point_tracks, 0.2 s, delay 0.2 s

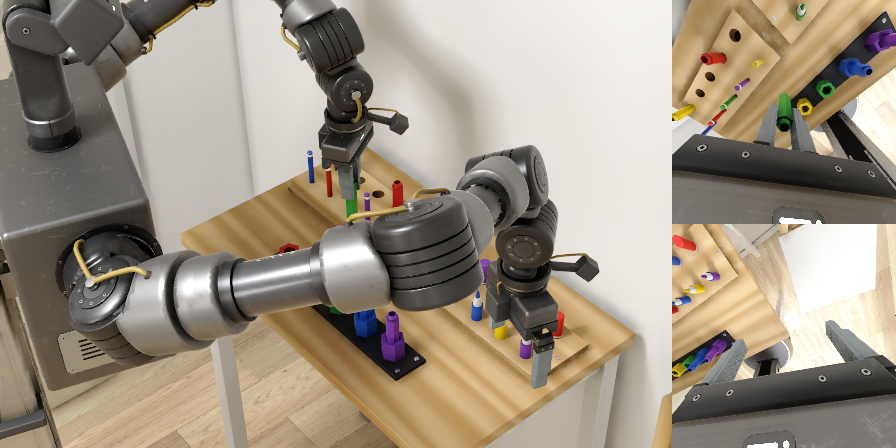R 245 168 1515, 5 77 63, 35 58 -73, 110. L 24 -61 1853, 6 77 64, -38 61 -70, 19. Base. Camera 1316, -5 -77 -64
0: (521.8, 281.8, 1.439)
1: (494.5, 316.4, 1.562)
2: (539.8, 380.3, 1.467)
10: (346.0, 126.7, 1.776)
11: (345.3, 193.2, 1.839)
12: (353.9, 179.5, 1.866)
base: (0.000, 0.000, 0.000)

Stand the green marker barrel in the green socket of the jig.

0: (521.8, 282.1, 1.439)
1: (494.6, 316.6, 1.562)
2: (539.9, 380.5, 1.467)
10: (332.5, 181.5, 1.736)
11: (332.8, 246.6, 1.801)
12: (340.4, 234.1, 1.824)
